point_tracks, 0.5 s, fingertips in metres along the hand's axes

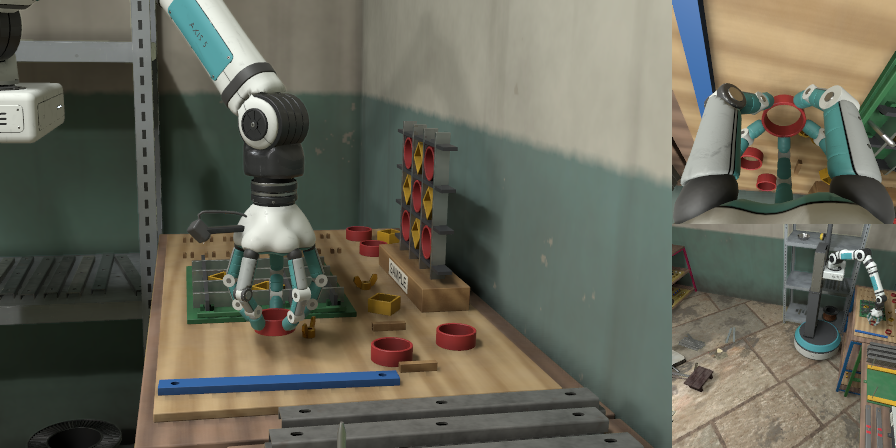R -81 118 1102, -1 98 21, 57 -17 80, 49, tips 0 -33 146, 31 -10 146, 19 26 146, -19 26 145, -31 -10 145. Base. Camera 414, 1 -98 -21
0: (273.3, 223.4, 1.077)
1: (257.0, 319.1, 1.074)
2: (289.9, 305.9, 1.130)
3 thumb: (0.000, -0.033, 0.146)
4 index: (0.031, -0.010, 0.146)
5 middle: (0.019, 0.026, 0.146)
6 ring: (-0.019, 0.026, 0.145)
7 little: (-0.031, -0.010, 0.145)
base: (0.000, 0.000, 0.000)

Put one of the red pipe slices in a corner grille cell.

0: (244.2, 189.1, 1.182)
1: (232.6, 275.0, 1.186)
2: (257.2, 267.0, 1.229)
3 thumb: (0.000, -0.025, 0.143)
4 index: (0.019, -0.005, 0.141)
5 middle: (0.011, 0.015, 0.141)
6 ring: (-0.012, 0.017, 0.140)
7 little: (-0.019, -0.006, 0.140)
